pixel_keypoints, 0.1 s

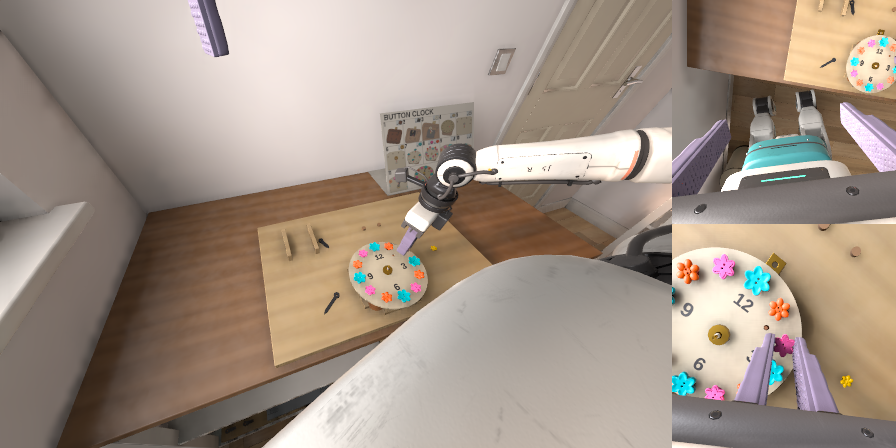R 186 60 598, -11 63 77, 67 -52 53, 22. L -139 -97 117, 0 72 70, 80 -42 43, 128. Base. Camera 543, 0 -72 -70

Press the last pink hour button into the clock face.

R586489505564537508571527501 L037017502 B500500500
